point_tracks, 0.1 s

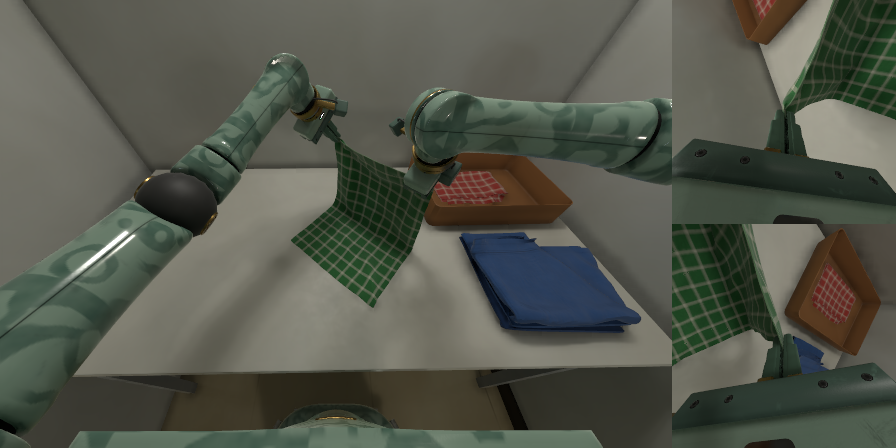R 201 -84 491, 30 24 92, 58 -81 2, 2. L -4 -235 599, 43 14 89, -51 85 11, 2. Base. Head 0 49. Camera 553, 0 -66 -75
0: (432.5, 156.7, 0.380)
1: (423.9, 188.8, 0.490)
2: (429.6, 180.7, 0.491)
10: (309.9, 108.1, 0.492)
11: (331.4, 138.7, 0.600)
12: (335.7, 131.2, 0.598)
base: (0.000, 0.000, 0.000)
head: (-0.001, 0.850)

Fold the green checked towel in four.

0: (432.8, 157.0, 0.380)
1: (424.3, 188.5, 0.491)
2: (429.7, 181.0, 0.492)
10: (310.5, 108.3, 0.492)
11: (331.7, 139.1, 0.601)
12: (336.4, 130.8, 0.598)
